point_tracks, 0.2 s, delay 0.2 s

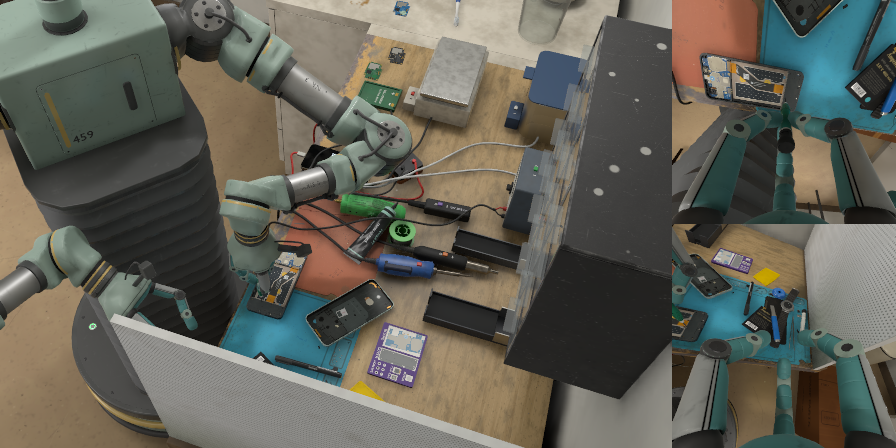R -266 192 1229, 77 61 20, -51 77 -37, 36, tips 0 -26 146, 23 13 147, -22 12 146. L -145 103 1351, -1 58 81, 38 75 -53, 6, tips 0 14 146, 9 -4 146, -8 -3 146. Base. Camera 1259, 1 -58 -82
0: (121.0, 294.2, 1.204)
1: (188.9, 322.0, 1.239)
2: (169.6, 349.0, 1.218)
3: (0.000, -0.026, 0.146)
4: (0.023, 0.013, 0.147)
5: (-0.022, 0.012, 0.146)
10: (252.5, 242.1, 1.253)
11: (260.0, 283.3, 1.344)
12: (255.5, 272.3, 1.358)
13: (0.000, 0.014, 0.146)
14: (0.009, -0.004, 0.146)
15: (-0.008, -0.003, 0.146)
base: (0.000, 0.000, 0.000)

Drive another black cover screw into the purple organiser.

0: (121.0, 294.3, 1.204)
1: (188.9, 322.0, 1.239)
2: (169.6, 349.2, 1.218)
3: (0.000, -0.025, 0.146)
4: (0.022, 0.013, 0.146)
10: (251.5, 243.9, 1.255)
11: (270.8, 280.5, 1.352)
12: (242.4, 277.7, 1.354)
13: (0.000, -0.020, 0.122)
14: (-0.021, 0.020, 0.116)
15: (0.021, 0.019, 0.118)
